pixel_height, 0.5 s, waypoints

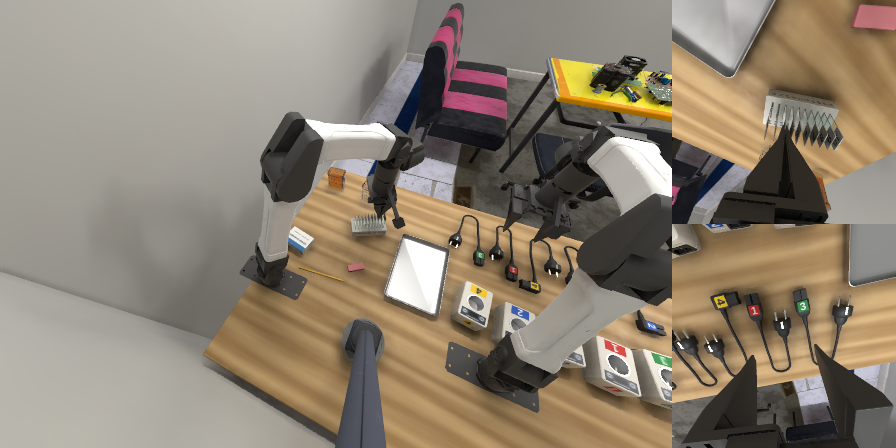R 496 507 321, -4 100 0, -91 -4 41, 75. L 132 553 413, 0 99 12, -100 1 -5, 0. Camera 634, 0 82 57, 100 0 0

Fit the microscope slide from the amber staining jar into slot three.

R520232127 L378215079500500500515
